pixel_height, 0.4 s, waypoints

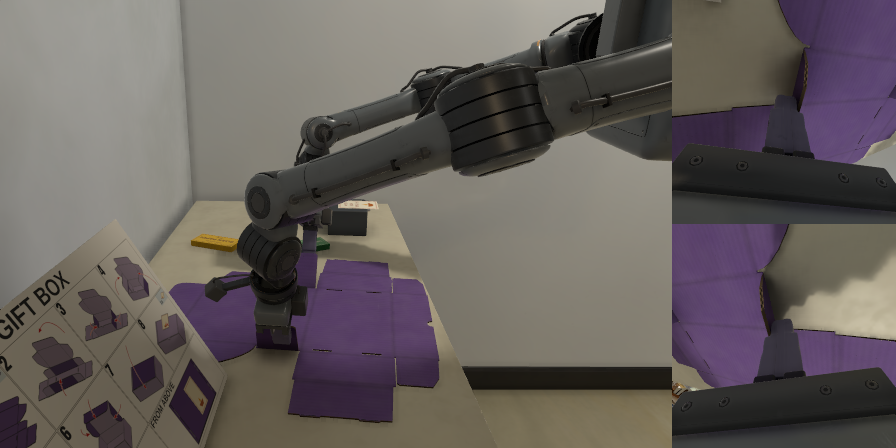R -49 455 1073, -4 91 -42, 8 42 90, 0. L -76 455 745, 3 91 42, 8 -42 90, 0. Base. Camera 510, 1 33 94, 100 -3 0

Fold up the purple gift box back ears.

R303272048 L288318047500500500501 B500500500
